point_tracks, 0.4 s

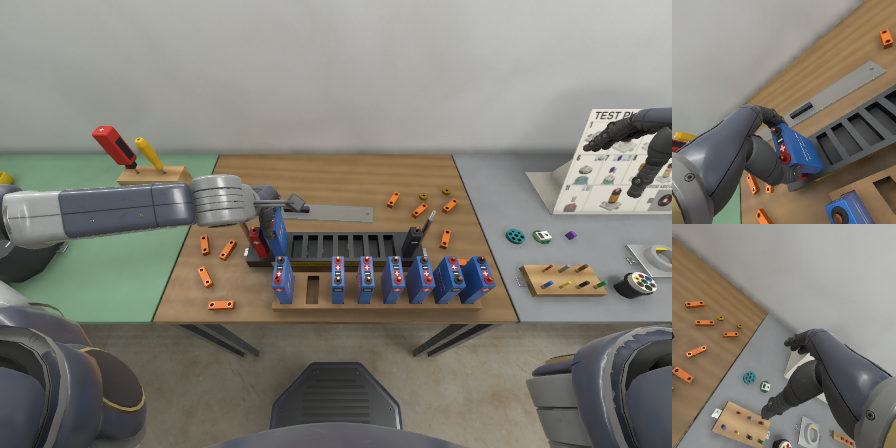R 495 -103 450, 1 58 81, -1 -81 58, 96, tips 15 -12 123, 21 106 124, 4 106 125, -13 107 122, -28 104 102. L -150 -5 594, 1 58 82, 1 82 -58, 64, tips 15 -7 125, 24 -87 125, 6 -87 125, -10 -42 56, -22 -42 51. Base. Head 0 54. Camera 630, 0 -58 -81
0: (688.4, 99.7, 0.352)
1: (634.9, 189.3, 0.416)
2: (592.6, 144.8, 0.483)
3: (0.015, -0.012, 0.123)
4: (0.021, 0.106, 0.124)
5: (0.004, 0.106, 0.125)
6: (-0.013, 0.107, 0.122)
7: (-0.028, 0.104, 0.102)
10: (258.3, 185.2, 0.496)
11: (268.6, 235.9, 0.569)
12: (273.7, 206.9, 0.618)
13: (0.015, -0.007, 0.125)
14: (0.024, -0.087, 0.125)
15: (0.006, -0.087, 0.125)
16: (-0.010, -0.042, 0.056)
17: (-0.022, -0.042, 0.051)
base: (0.000, 0.000, 0.000)
head: (-0.001, 0.949)

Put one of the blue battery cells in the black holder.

0: (688.5, 99.8, 0.352)
1: (635.0, 189.4, 0.416)
2: (592.7, 144.9, 0.483)
10: (261.1, 192.4, 0.514)
11: (271.2, 238.0, 0.592)
12: (275.1, 214.5, 0.632)
13: (0.017, -0.037, 0.120)
14: (0.023, -0.071, 0.124)
15: (0.006, -0.072, 0.123)
16: (-0.011, -0.042, 0.056)
